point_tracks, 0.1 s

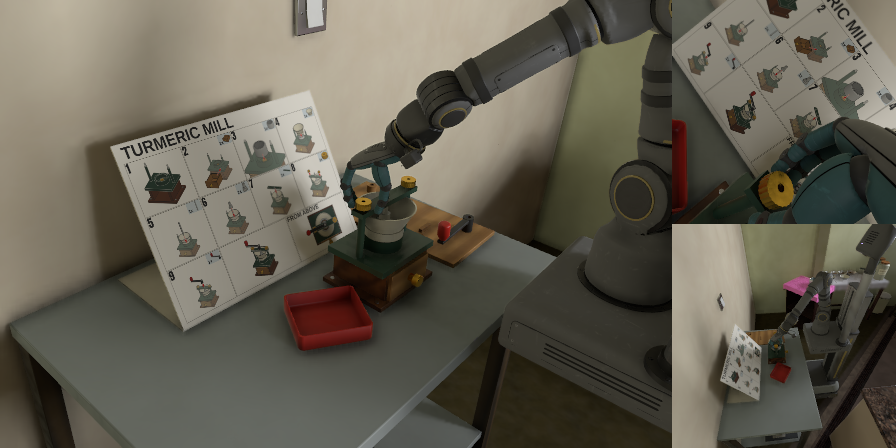R 47 -32 982, -3 87 49, -86 -27 43, 32, tips 13 16 105, 18 61 105, 4 61 105. Base. Camera 640, 5 -86 -50
0: (368.5, 132.0, 0.923)
1: (379.2, 207.0, 0.971)
2: (350.3, 198.7, 0.993)
3: (0.013, 0.016, 0.105)
4: (0.018, 0.061, 0.105)
5: (0.004, 0.061, 0.105)
base: (0.000, 0.000, 0.000)

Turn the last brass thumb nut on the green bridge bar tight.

0: (368.1, 130.8, 0.923)
1: (379.4, 202.8, 0.980)
2: (346.9, 200.0, 0.984)
3: (0.013, 0.016, 0.104)
4: (0.018, 0.062, 0.105)
